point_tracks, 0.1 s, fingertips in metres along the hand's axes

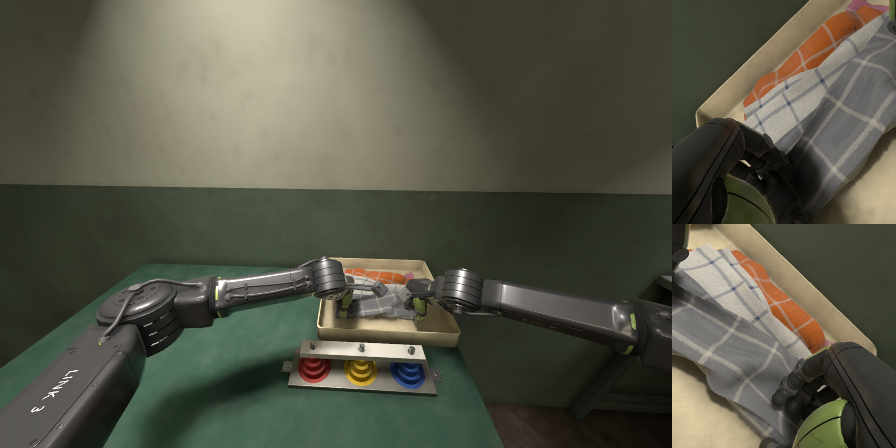R 207 238 606, -2 86 51, -10 -51 85, 28, tips 15 25 124, 21 68 125, 4 69 125, -12 69 121, -28 71 109. L 26 233 619, 3 88 47, -21 46 -86, 33, tips 15 -23 125, 21 -70 126, 4 -71 126, -13 -71 122, -28 -73 110. Base. Camera 1306, 0 -90 -44
0: (420.9, 278.3, 0.545)
1: (415.1, 318.6, 0.585)
2: (408.0, 303.5, 0.627)
3 thumb: (0.015, 0.025, 0.124)
4 index: (0.021, 0.068, 0.125)
5 middle: (0.004, 0.069, 0.125)
6 ring: (-0.012, 0.069, 0.121)
7 little: (-0.028, 0.071, 0.109)
10: (344.1, 273.7, 0.563)
11: (342.7, 315.2, 0.596)
12: (346.0, 300.2, 0.642)
13 thumb: (0.015, -0.023, 0.125)
14 index: (0.021, -0.070, 0.126)
15 middle: (0.004, -0.071, 0.126)
16 ring: (-0.013, -0.071, 0.122)
17 little: (-0.028, -0.073, 0.110)
base: (0.000, 0.000, 0.000)

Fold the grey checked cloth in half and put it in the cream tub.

0: (420.6, 279.9, 0.546)
1: (414.8, 320.0, 0.587)
2: (407.8, 304.8, 0.628)
4 index: (0.021, 0.069, 0.125)
10: (344.1, 275.0, 0.564)
11: (342.6, 316.4, 0.598)
12: (346.0, 301.2, 0.644)
14 index: (0.021, -0.071, 0.126)
15 middle: (0.004, -0.070, 0.125)
17 little: (-0.027, -0.073, 0.110)
